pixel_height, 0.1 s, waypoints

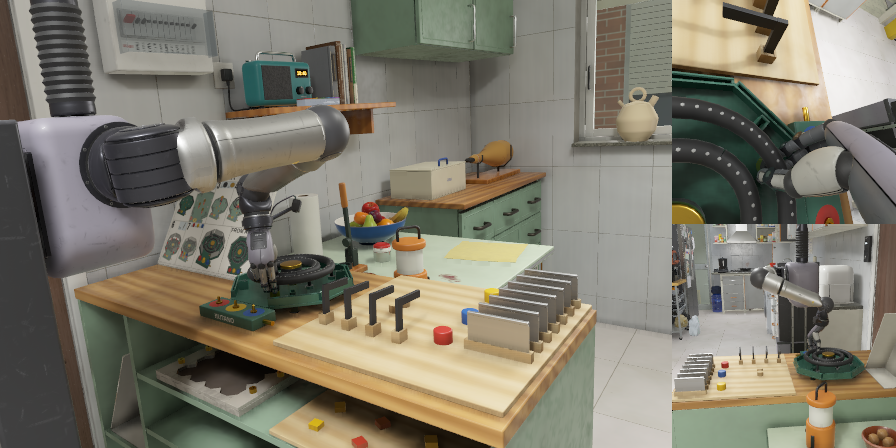R -161 328 1052, 5 92 38, 1 38 -92, 15, tips 19 31 106, 17 62 108, 3 56 108, -8 34 56. Base. Camera 390, -2 20 98, 100 8 0

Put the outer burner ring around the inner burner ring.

R272280062501500499505t499498499i499504499m500504500r500500500 B500500500
